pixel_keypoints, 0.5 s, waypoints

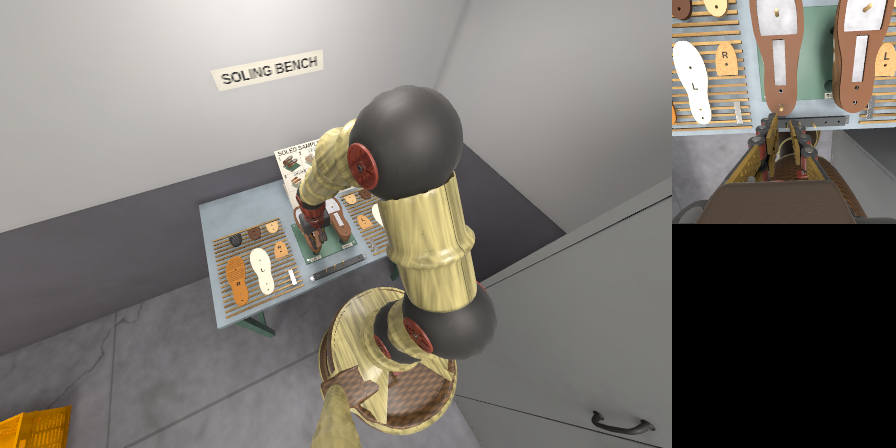R -70 66 858, -1 53 85, 91 -34 22, 18. Base. Camera 955, 0 -53 -85

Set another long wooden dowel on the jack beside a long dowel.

R487535567484557559492551559 B500500500
